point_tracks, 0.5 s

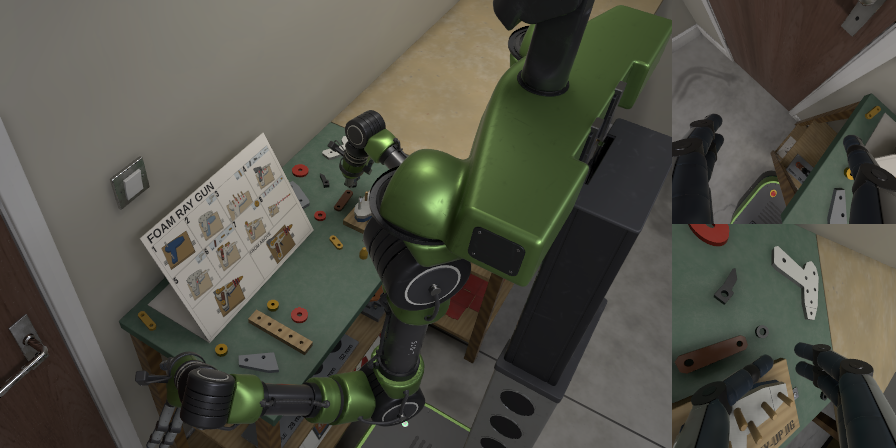R 67 -145 1769, 16 9 98, 54 -84 -1, 23, tips 0 -20 145, 12 20 147, -12 20 147. L -317 327 1189, -52 53 68, -7 -81 58, 126, tips 0 75 145, 12 -74 147, -12 -74 147. Base. Camera 1281, 3 -68 -73
0: (354.0, 161.4, 1.651)
1: (355.5, 176.2, 1.769)
2: (364.0, 162.8, 1.769)
3: (0.000, -0.020, 0.145)
4: (0.012, 0.020, 0.147)
5: (-0.012, 0.020, 0.147)
10: (185.2, 378.0, 1.108)
11: (164.7, 364.5, 1.232)
12: (157.9, 442.4, 1.147)
13: (0.000, 0.075, 0.145)
14: (0.012, -0.074, 0.147)
15: (-0.012, -0.074, 0.147)
base: (0.000, 0.000, 0.000)

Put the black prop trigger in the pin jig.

0: (357.0, 167.5, 1.677)
1: (348.3, 175.9, 1.796)
2: (343.1, 161.2, 1.790)
4: (0.012, 0.020, 0.146)
5: (-0.012, 0.019, 0.147)
10: (185.1, 378.0, 1.108)
11: (164.7, 364.5, 1.232)
12: (157.9, 442.4, 1.147)
